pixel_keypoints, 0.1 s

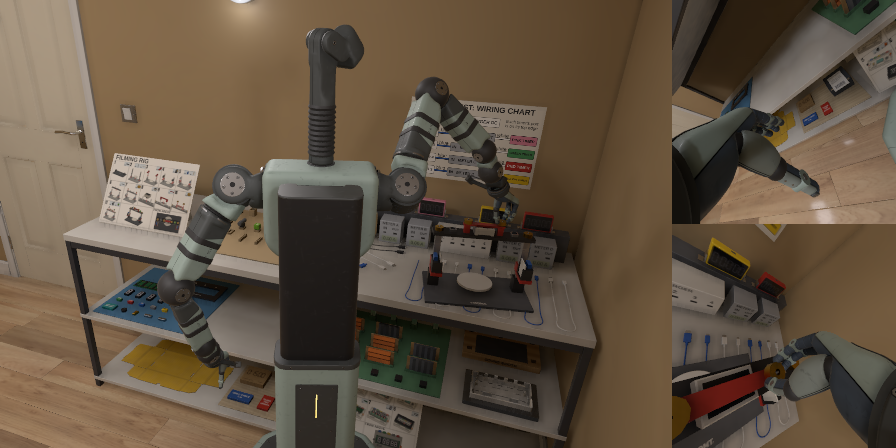R 528 -12 1514, -4 91 41, 90 -15 41, 20, tips 13 23 104, 21 55 105, 5 56 105, -8 35 47. L -368 495 1562, -2 91 41, 3 41 -91, 81, tips 13 10 103, 18 -89 104, 3 -90 105, -11 -90 102. Base. Camera 1620, 3 -92 -40

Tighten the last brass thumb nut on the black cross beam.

R670440500660493506667494495t502521493i498490497m500489495r500500500 L385679500385739500390707500t500500500 B500500500
